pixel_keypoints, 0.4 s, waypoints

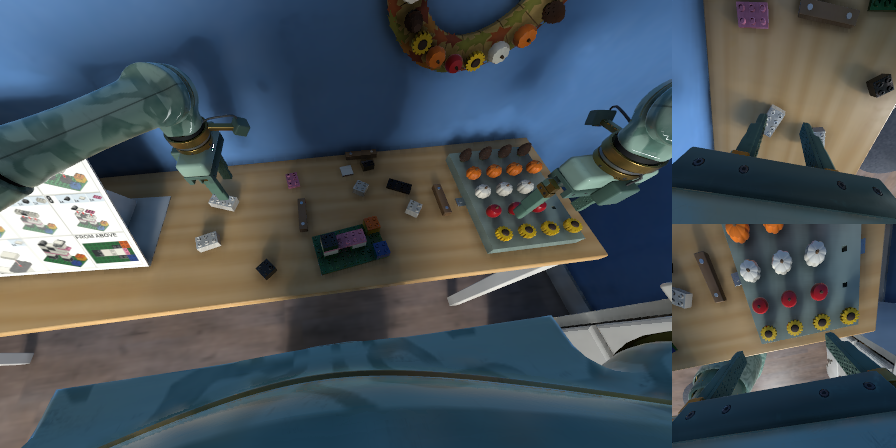R 408 -32 459, 0 47 88, 99 -12 6, 110. L -245 -86 530, 1 47 88, 7 88 -47, 47. Base. Camera 529, 0 -47 -88

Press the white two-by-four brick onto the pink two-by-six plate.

R776408501680480500744468501 L351386580374459569386426563 B500500500
